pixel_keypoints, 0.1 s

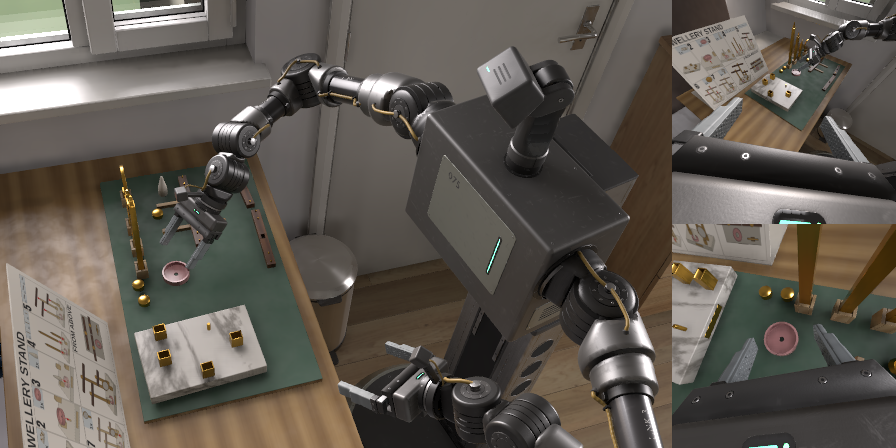R -349 61 1789, -55 81 20, -71 -58 40, 79. L 55 236 1315, -73 -17 66, 66 -43 61, 110. Base. Camera 1503, 9 -64 -76

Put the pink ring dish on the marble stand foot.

R370476501357562501329522501 L592747500 B500500500
